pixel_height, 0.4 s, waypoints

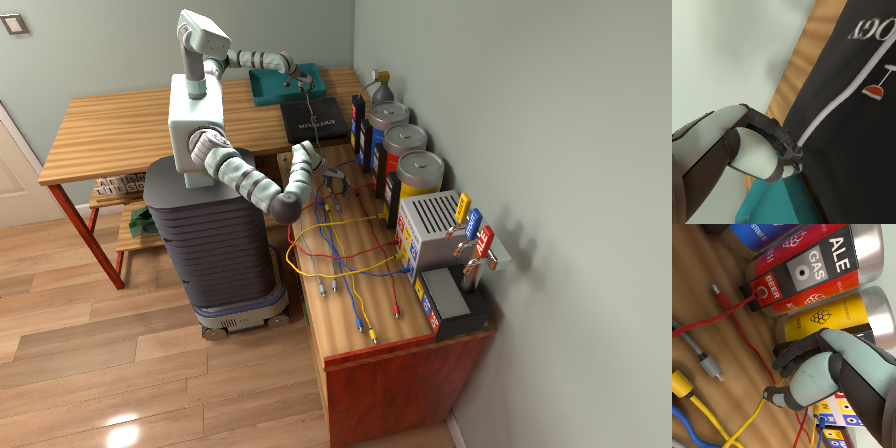R 2 1002 1108, 14 95 -30, 97 -6 25, 20, tips 12 23 104, 20 55 105, 5 55 105. L -149 981 1809, -7 95 31, -98 0 -22, 11, tips 13 -27 105, 20 -50 106, 5 -50 104. Base. Camera 1114, -1 72 69, 100 1 0

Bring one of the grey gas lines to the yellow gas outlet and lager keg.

R339194112500499500501t500500501i500501499m500500500 L305091134500500500489t502483493i498510496m500507497
